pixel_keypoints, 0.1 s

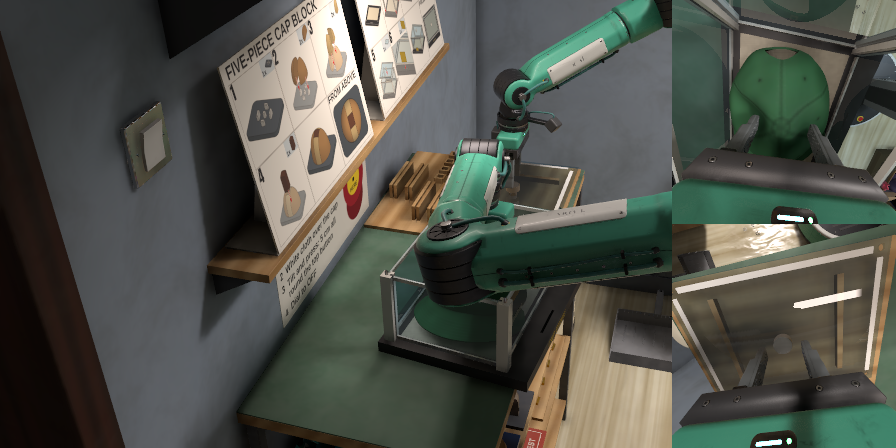R 393 -106 1916, 9 85 52, -40 50 -77, 50. L 266 67 1586, 9 85 51, 87 18 -45, 72. Base. Camera 1810, -9 -85 -52

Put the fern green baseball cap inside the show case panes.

R675355500 L642465499665557500620543498
